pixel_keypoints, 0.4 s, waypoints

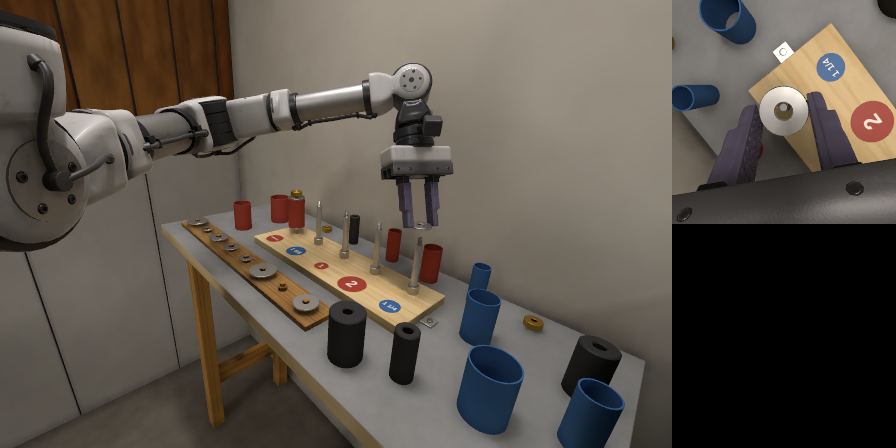R 142 -6 518, 7 100 -2, -96 6 -28, 35. Base. Camera 327, 4 -94 -35

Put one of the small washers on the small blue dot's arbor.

R578395505596499504570501507 B500500500
